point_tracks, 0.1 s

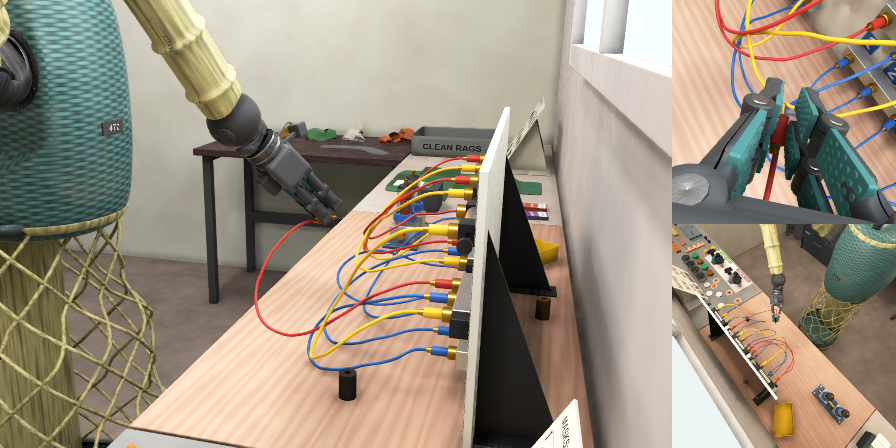R -21 -31 1210, 61 58 54, 49 25 -83, 13. Camera 527, 0 -96 -27
0: (278.7, 162.5, 1.146)
1: (318.7, 203.2, 1.224)
2: (327.7, 207.4, 1.196)

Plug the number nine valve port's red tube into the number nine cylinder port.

0: (287.9, 151.5, 1.116)
1: (334.4, 196.3, 1.177)
2: (338.6, 199.0, 1.159)
